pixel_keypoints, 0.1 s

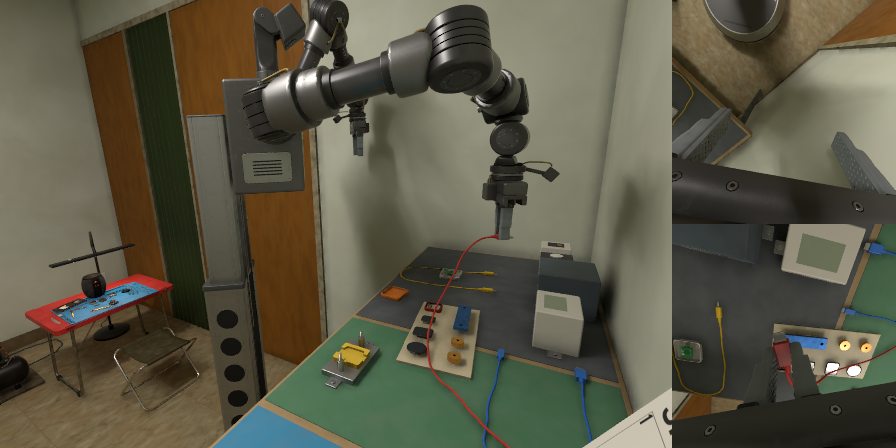R 378 20 764, 3 97 23, -11 23 -97, 16. L 89 -288 1358, 4 97 24, -9 -23 97, 110. Base. Camera 1284, -4 -97 -23

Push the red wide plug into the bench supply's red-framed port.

R664457578659527565663531587 L520346500519392500523393500
